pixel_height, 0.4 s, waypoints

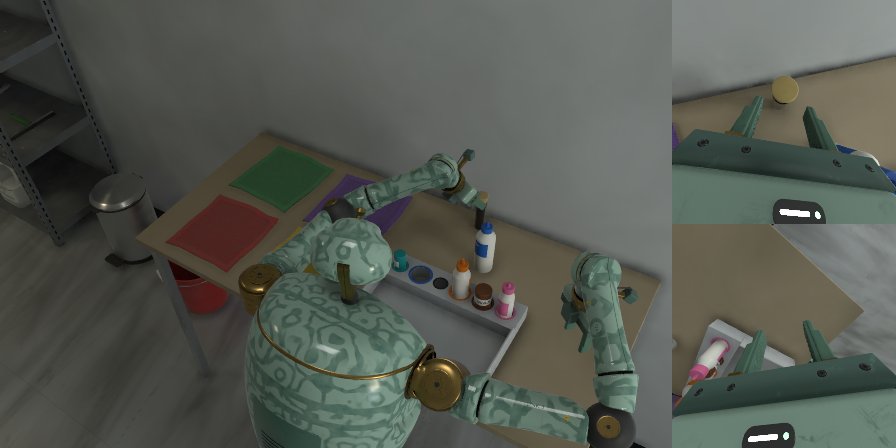R 434 1200 840, 0 100 0, 23 0 -97, 52. L 291 1245 1353, 52 79 32, 50 2 -87, 57. Base. Camera 1379, -6 70 72, 100 8 0

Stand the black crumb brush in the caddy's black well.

R576335180 L477201108500500500491 B500500500
